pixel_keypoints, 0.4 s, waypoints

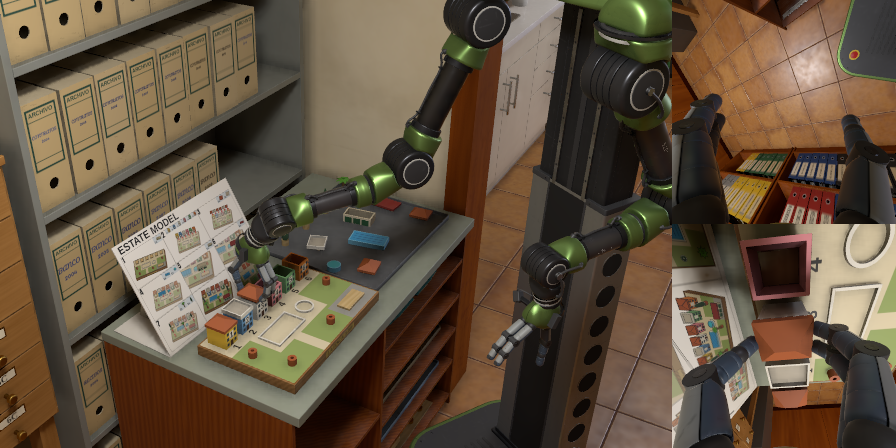R -210 167 2062, -4 90 44, 87 25 -42, 55, tips 0 -36 145, 12 36 147, -12 36 147. L 397 291 1781, -38 88 28, 79 14 60, 126, tips 0 75 145, 12 -74 147, -12 -74 147. Base. Camera 2095, 0 -85 -52

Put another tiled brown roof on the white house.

R416539503407597501426607504t500511498i500490499m500490499 L705628500702700500658696500i500500500 B500500500
